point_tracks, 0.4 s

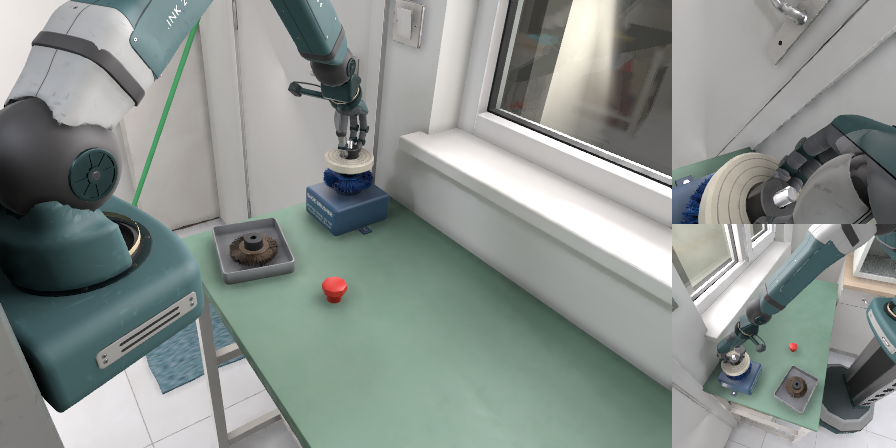R 29 -165 1082, -3 84 54, 48 -46 74, 30, tips 15 24 124, 21 69 125, 4 69 125. Camera 625, 3 -84 -55
0: (351.2, 92.6, 1.016)
1: (343.0, 150.9, 1.063)
2: (353.6, 142.9, 1.100)
3: (0.015, 0.024, 0.124)
4: (0.021, 0.069, 0.125)
5: (0.004, 0.069, 0.125)

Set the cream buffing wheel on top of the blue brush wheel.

0: (351.0, 93.9, 1.017)
1: (344.3, 150.9, 1.069)
2: (351.9, 145.1, 1.096)
3: (0.015, 0.031, 0.122)
4: (0.021, 0.064, 0.124)
5: (0.004, 0.066, 0.124)
